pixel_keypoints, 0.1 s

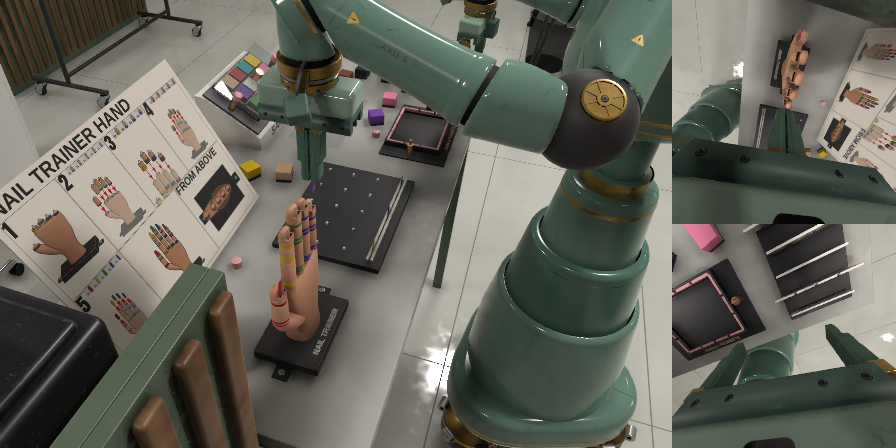R 307 -365 1294, -1 75 67, 49 -58 65, 110. L -29 -68 697, 0 75 67, -94 -22 24, 1. Base. Camera 693, 1 -75 -67

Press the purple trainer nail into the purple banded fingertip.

R641185500 L472293507469422505480426507 B500500500
